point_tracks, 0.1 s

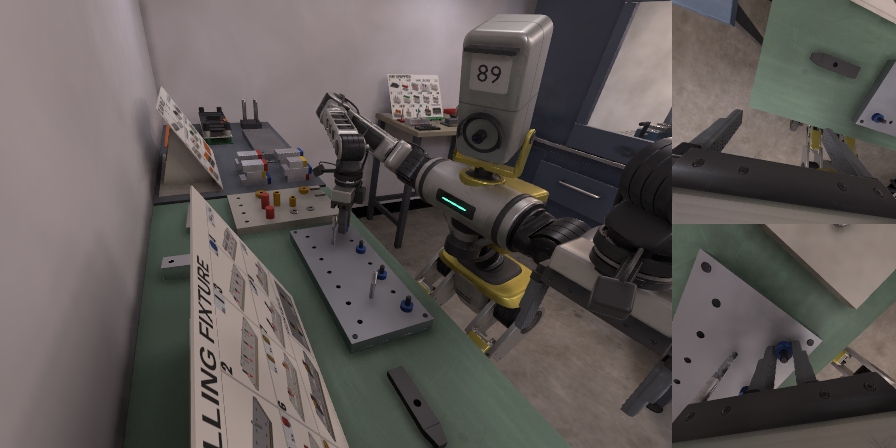R 21 5 857, -6 86 50, 30 -46 84, 23. L 266 147 367, -6 87 50, -47 -47 75, 110. Base. Camera 449, 6 -86 -50
0: (346.5, 182.2, 0.797)
1: (340.7, 228.6, 0.839)
2: (345.3, 221.0, 0.875)
10: (626.8, 269.0, 0.307)
11: (520.9, 314.9, 0.416)
12: (640.5, 405.4, 0.318)
base: (0.000, 0.000, 0.000)

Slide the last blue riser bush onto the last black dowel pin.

0: (346.6, 182.9, 0.798)
1: (341.6, 228.0, 0.846)
2: (344.6, 222.8, 0.870)
10: (626.6, 268.7, 0.307)
11: (520.7, 314.8, 0.416)
12: (640.3, 405.2, 0.318)
